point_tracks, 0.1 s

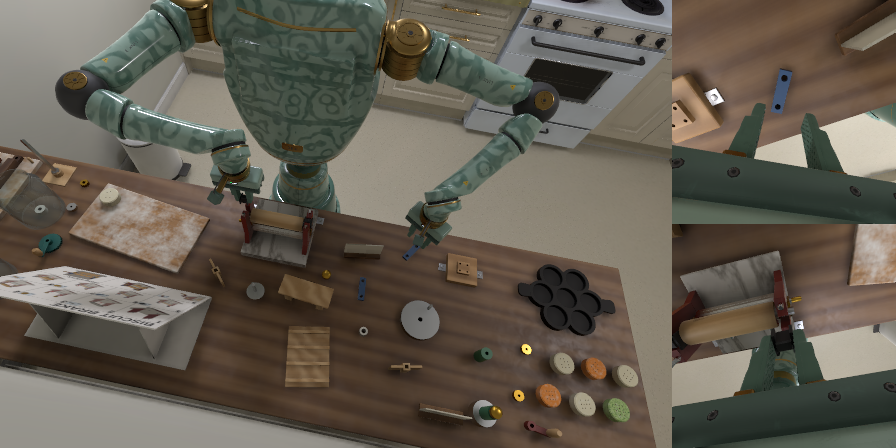R -236 -70 946, -8 42 90, -98 -19 1, 21. L 235 42 1055, -8 47 88, -70 -66 28, 40. Base. Camera 1014, 8 -48 -87
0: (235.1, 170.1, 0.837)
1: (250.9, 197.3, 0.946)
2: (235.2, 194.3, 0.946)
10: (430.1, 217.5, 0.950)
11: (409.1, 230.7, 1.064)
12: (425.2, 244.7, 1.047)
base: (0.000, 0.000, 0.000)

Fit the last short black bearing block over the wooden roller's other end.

0: (234.9, 170.9, 0.839)
1: (246.6, 197.2, 0.947)
2: (239.0, 195.8, 0.948)
10: (430.3, 217.4, 0.949)
11: (409.2, 230.7, 1.063)
12: (425.3, 244.7, 1.046)
